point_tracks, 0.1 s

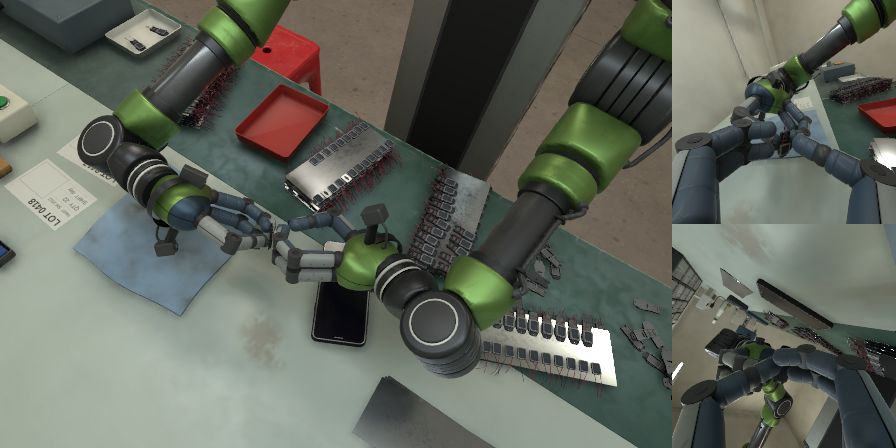R -90 20 611, 88 41 24, -7 -38 92, 0, tips 0 -12 131, 12 -1 127, -12 10 131. L -68 6 589, -92 -33 23, 37 -51 77, 16, tips 0 17 129, 12 -16 130, -12 -16 130. Camera 621, 9 -54 -84
0: (179.1, 200.1, 0.583)
1: (266.1, 241.7, 0.602)
2: (267.1, 235.5, 0.621)
3: (0.000, -0.012, 0.131)
4: (0.012, -0.001, 0.127)
5: (-0.012, 0.010, 0.131)
10: (369.8, 260.6, 0.562)
11: (287.8, 220.8, 0.603)
12: (274.8, 235.4, 0.575)
13: (0.000, 0.017, 0.129)
14: (0.012, -0.016, 0.130)
15: (-0.012, -0.016, 0.130)

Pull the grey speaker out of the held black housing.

0: (179.0, 200.3, 0.583)
1: (266.0, 241.9, 0.602)
2: (267.0, 235.7, 0.620)
3: (0.000, -0.002, 0.124)
4: (0.012, -0.001, 0.126)
5: (-0.012, -0.004, 0.122)
10: (371.0, 251.2, 0.576)
11: (284.4, 219.4, 0.606)
12: (274.6, 234.9, 0.577)
14: (0.012, -0.016, 0.131)
15: (-0.012, -0.017, 0.131)
